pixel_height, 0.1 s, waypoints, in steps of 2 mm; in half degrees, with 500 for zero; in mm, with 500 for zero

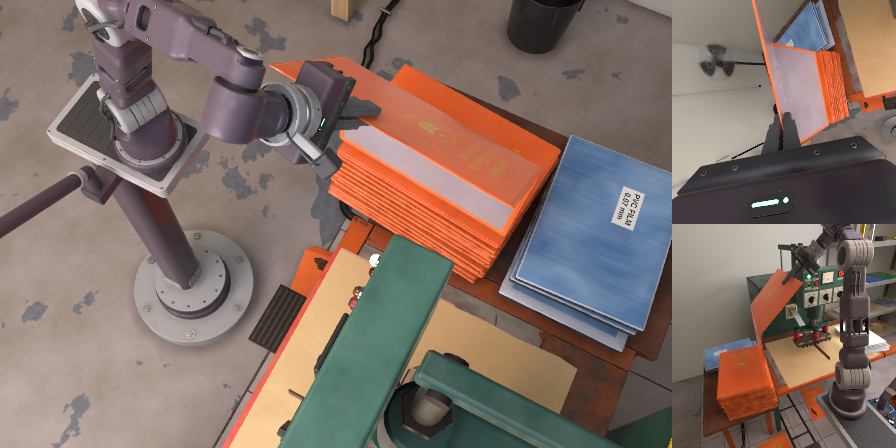R 40 795 505, 57 69 45, -41 70 -58, 3. Camera 2114, 0 92 40, 100 0 0

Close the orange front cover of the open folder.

R370113650499500500497
